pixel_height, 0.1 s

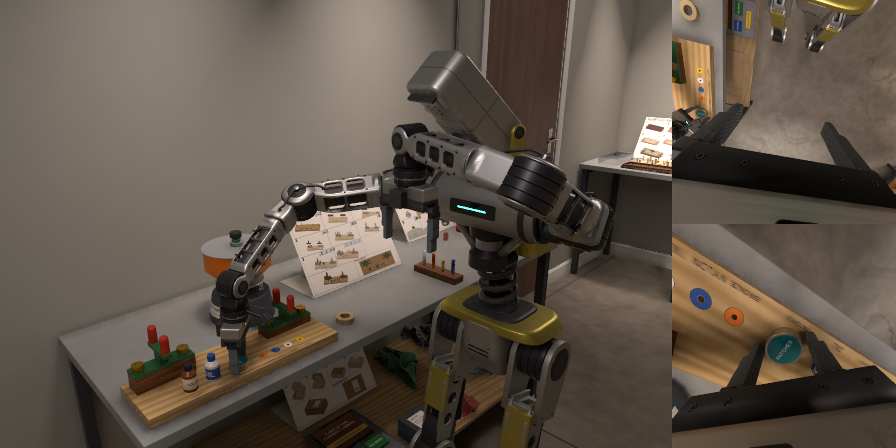R -262 728 1152, -2 100 0, -7 0 -100, 60. L 142 382 1053, 0 100 0, 66 0 -75, 110. Base. Camera 773, -1 31 95, 100 3 0

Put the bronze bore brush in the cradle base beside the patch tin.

R238360047500500500500 L408238391 B500500500
